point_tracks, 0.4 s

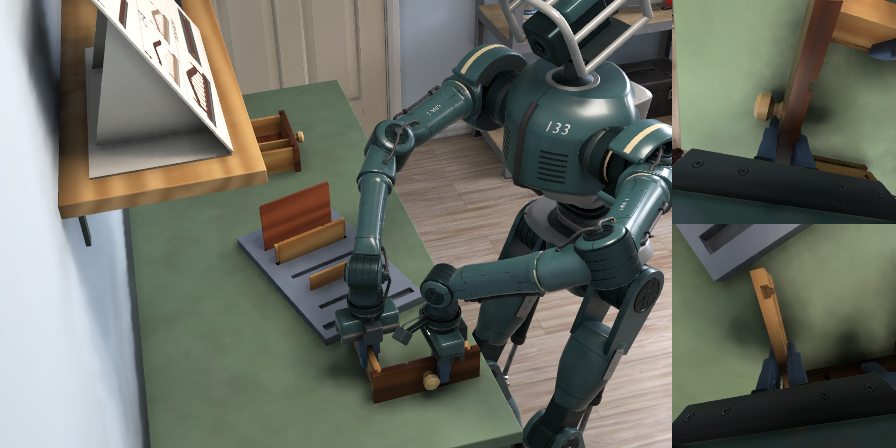R 63 255 1770, 6 81 59, 96 -21 20, 10. L 195 276 1742, 6 81 58, -28 -54 79, 16. Base. Camera 1281, -6 -81 -58
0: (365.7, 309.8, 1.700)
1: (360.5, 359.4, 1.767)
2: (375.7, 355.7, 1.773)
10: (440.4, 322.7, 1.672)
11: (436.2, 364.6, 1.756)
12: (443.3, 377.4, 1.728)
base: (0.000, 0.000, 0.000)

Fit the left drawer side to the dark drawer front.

0: (365.9, 311.0, 1.702)
1: (355.5, 361.9, 1.767)
2: (380.7, 355.6, 1.777)
10: (440.4, 322.7, 1.672)
11: (437.8, 367.4, 1.750)
12: (441.7, 374.6, 1.734)
